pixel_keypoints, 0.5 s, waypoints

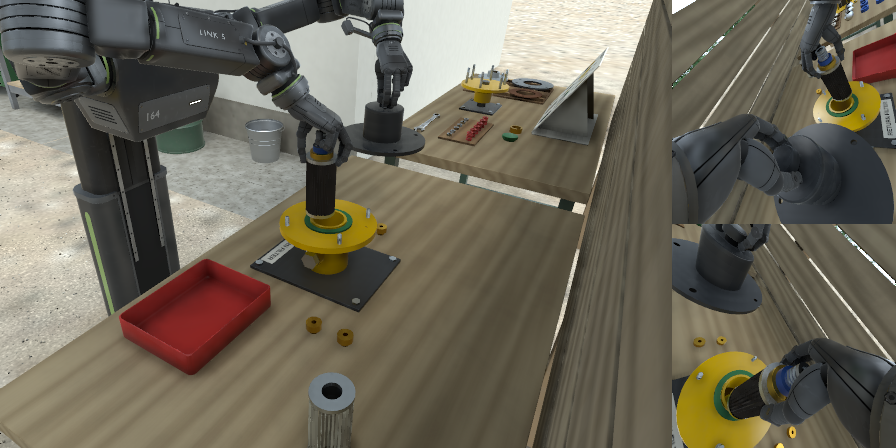R -25 -117 839, -4 86 51, 100 4 2, 48, tips 14 7 105, 21 69 105, 5 68 105, -9 36 47, -18 35 43. L 103 -259 991, -4 86 51, -26 -50 83, 27, tips 13 -19 104, 20 -58 105, 6 -58 105, -9 -36 47, -18 -35 43. Base. Camera 572, 4 -86 -51

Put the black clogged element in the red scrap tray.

R403334383391443392424445392t500524497i498488499m500489498r500500500l500500500 L552223497544310491550316504t501483495i499508498m499508497r500500500l500500500 B500500500
